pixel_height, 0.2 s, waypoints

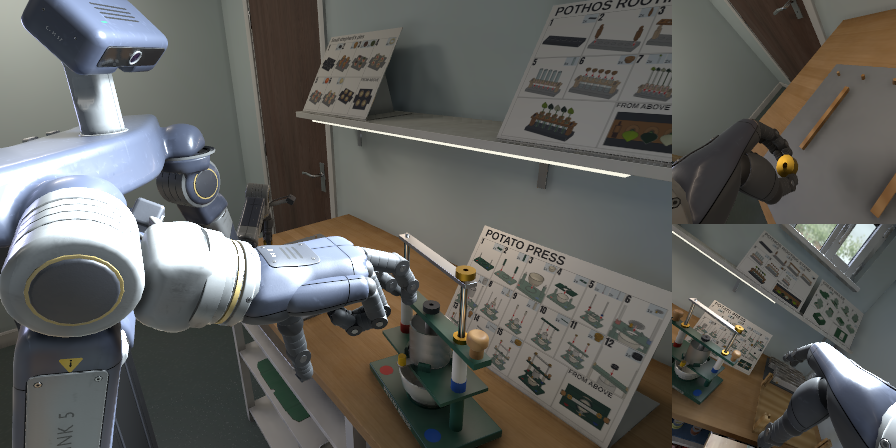R 3 235 330, 35 90 26, 81 -43 39, 96, tips 15 -12 123, 24 105 124, 7 106 126, -10 40 66, -21 39 60. L -268 572 1330, 0 100 1, 22 1 -98, 24, tips 15 -28 124, 23 -66 125, 7 -67 125, -10 -43 56, -22 -42 51. Base. Camera 675, -2 37 93, 100 6 0

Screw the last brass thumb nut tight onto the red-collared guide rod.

R352327440500500501499t500500500i500500500m500499500r500500499l500500500 L288236134499514499486t501490498i499505499m500506498r500500500l500500500 B500500500
